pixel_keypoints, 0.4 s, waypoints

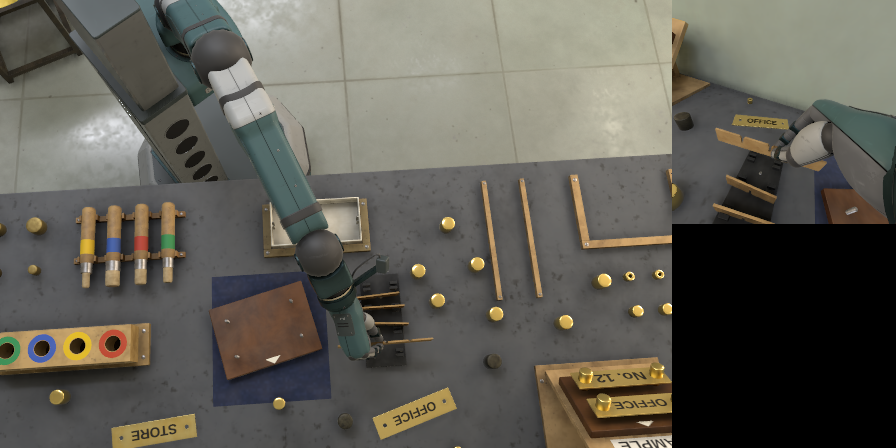R 75 214 1098, 46 30 84, -6 95 -31, 0, tips 15 40 125, 17 53 126, 6 45 65. Base. Camera 1207, 1 -27 -96

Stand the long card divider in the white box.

R471544527502560526502575526t501507498i501492497m500500500 B500500500
